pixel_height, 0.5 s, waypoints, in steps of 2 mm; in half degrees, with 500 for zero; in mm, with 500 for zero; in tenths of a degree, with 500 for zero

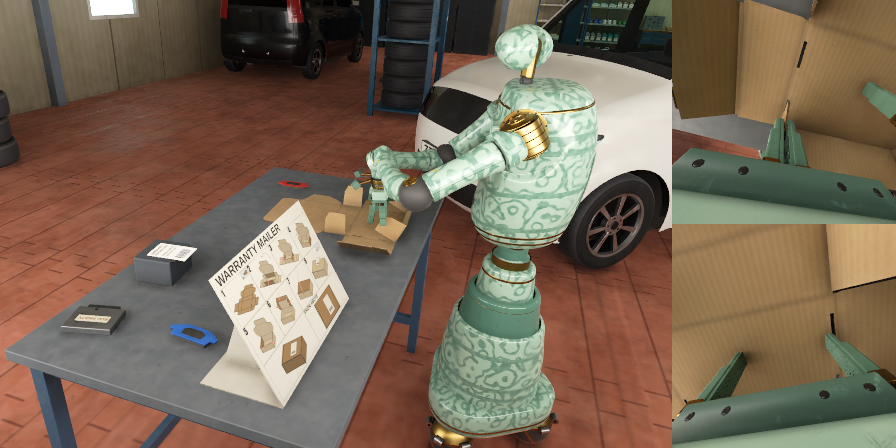R 168 755 1708, -9 100 2, 25 0 97, 110. L 184 698 1518, 12 99 -3, 25 0 97, 3. Base. Camera 1571, 2 43 90, 100 -4 0

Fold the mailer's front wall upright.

R372209414501499505501 L378224428501499501501 B500500500
